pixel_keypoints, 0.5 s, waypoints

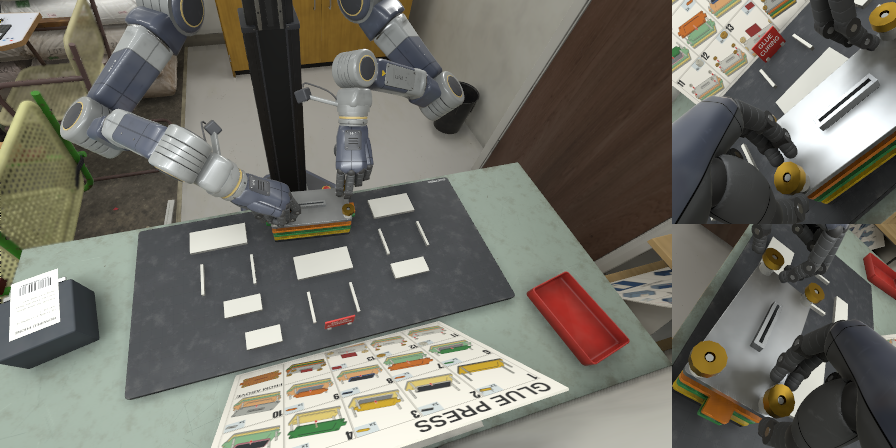R -130 -16 654, -5 53 84, 99 -9 12, 31, tips 15 24 125, 24 70 126, 6 70 126, -10 41 66, -22 39 59. L 15 -91 709, -5 54 84, -4 -84 54, 31, tips 15 -24 125, 24 -70 125, 7 -70 125, -10 -40 66, -21 -39 60. Base. Camera 654, 5 -53 -84

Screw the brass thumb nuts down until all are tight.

R430432500429489501447486499t500503500i500490500m500490500r500500500l501500500 L510382500505430496505450504t500495500i500506500m500508500r500500500l500500500 B500500500
